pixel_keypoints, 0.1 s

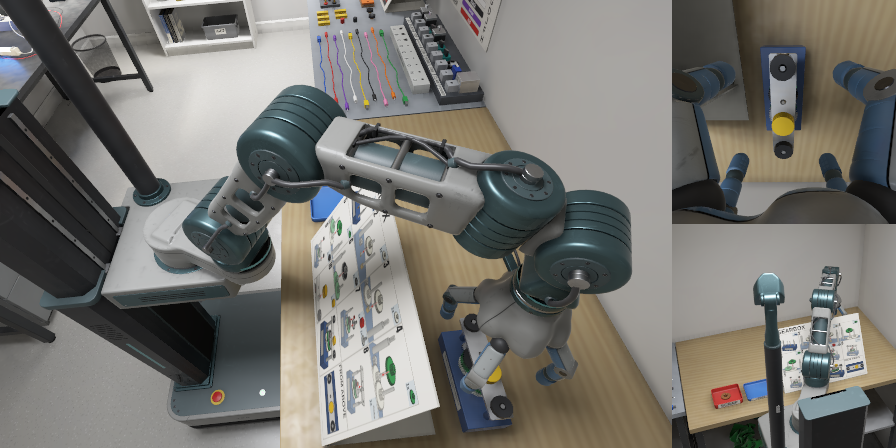R 233 174 525, 5 60 80, 76 49 -42, 131, tips 0 -75 157, 75 0 158, 0 75 158, -75 0 158. Base. Camera 1553, -5 -60 -80

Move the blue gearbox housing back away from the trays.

R682567527610587519702671526t500500500i500500500m500500500r500500500 B500500500
